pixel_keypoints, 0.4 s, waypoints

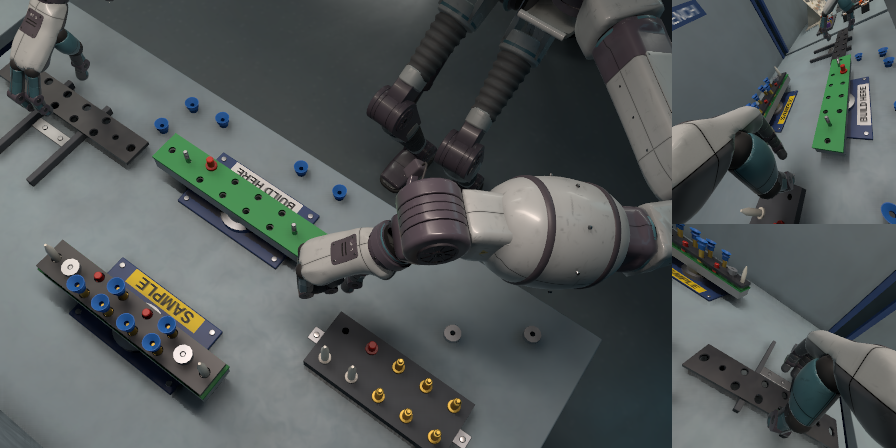R -488 -241 1210, -2 45 89, -59 72 -37, 71, tips 22 12 154, 30 104 155, 6 104 155. L -5 90 1011, -1 46 89, 100 -8 6, 12, tips 21 -35 153, 23 -81 155, 8 -55 93. Base. Camera 1058, 2 -45 -89

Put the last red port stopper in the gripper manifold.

R202227500244274499209320501t500500500i500500500m500500500 L542622487548663488527665488t500500500i500500500m500500500 B500500500
